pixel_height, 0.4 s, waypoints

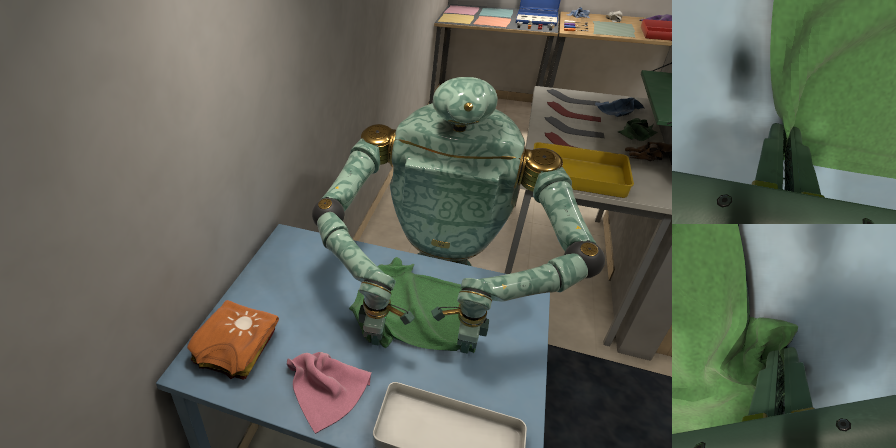R 92 1056 886, 2 100 5, -25 5 -97, 4. L 328 1058 858, 3 100 6, 30 -6 95, 4. Base. Camera 1072, -1 60 80, 100 2 0

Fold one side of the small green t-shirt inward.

R374337025500500500502 L464346015500500500502 B500500500
